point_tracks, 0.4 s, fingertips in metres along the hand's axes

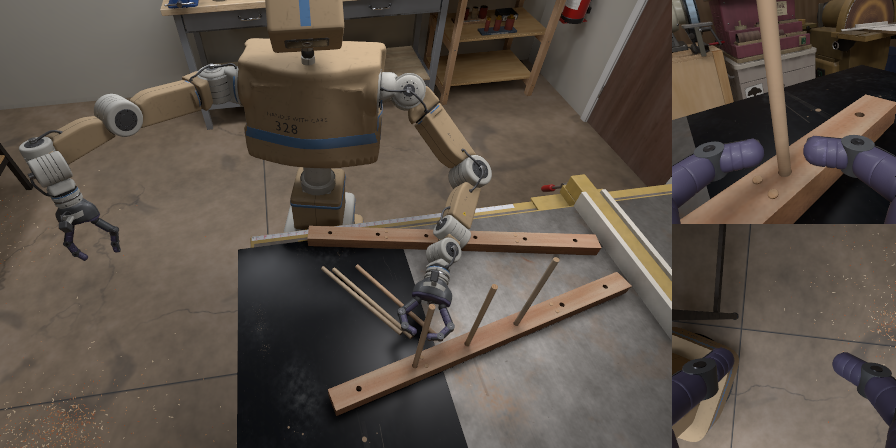R -604 70 1077, 16 82 54, -97 23 -6, 65, tips 0 -41 146, 0 41 147. L 191 258 953, -35 78 -52, -93 -23 28, 23, tips 0 20 130, 0 -20 130. Base. Camera 987, -2 -66 -75
0: (75.1, 211.1, 1.012)
1: (115.3, 246.6, 1.080)
2: (81.6, 254.4, 1.075)
3 thumb: (0.000, -0.041, 0.146)
4 index: (0.000, 0.041, 0.147)
10: (432.0, 291.3, 1.015)
11: (410.2, 334.3, 0.959)
12: (429.0, 340.2, 0.947)
13 thumb: (0.000, 0.020, 0.130)
14 index: (0.000, -0.020, 0.130)
base: (0.000, 0.000, 0.000)

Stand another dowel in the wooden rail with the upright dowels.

0: (75.2, 211.0, 1.012)
1: (115.4, 246.5, 1.080)
2: (81.6, 254.4, 1.075)
3 thumb: (0.000, -0.042, 0.146)
10: (440.1, 280.6, 1.000)
11: (408.4, 321.1, 0.982)
12: (424.5, 329.1, 0.956)
